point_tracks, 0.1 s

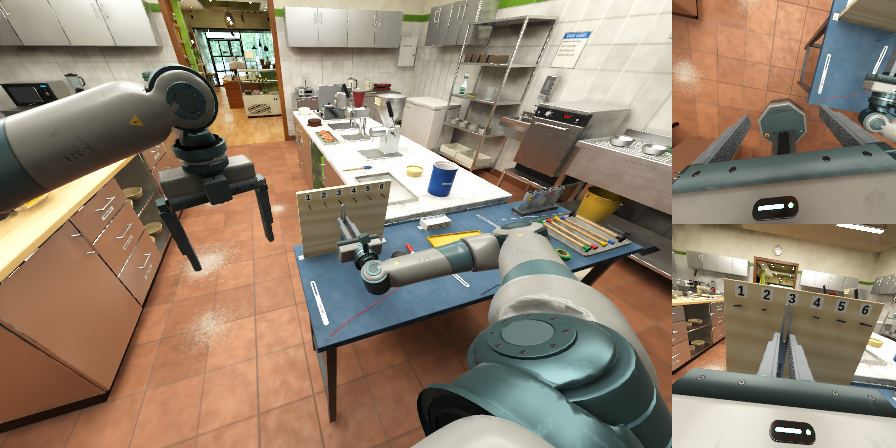R 26 -8 803, -30 -57 76, 95 -18 25, 15. L -196 46 452, 0 81 59, 81 -34 47, 128. Base. Camera 679, 0 -80 -59
0: (355.5, 242.7, 0.711)
1: (337.7, 221.6, 0.798)
2: (347.4, 219.8, 0.807)
10: (215.2, 191.8, 0.381)
11: (269.9, 232.6, 0.487)
12: (192.0, 262.7, 0.417)
base: (0.000, 0.000, 0.000)

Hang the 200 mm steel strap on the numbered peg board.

0: (375.1, 238.8, 0.726)
1: (357.5, 218.0, 0.815)
2: (362.8, 217.1, 0.820)
10: (215.4, 191.7, 0.381)
11: (270.1, 232.6, 0.487)
12: (192.2, 262.7, 0.417)
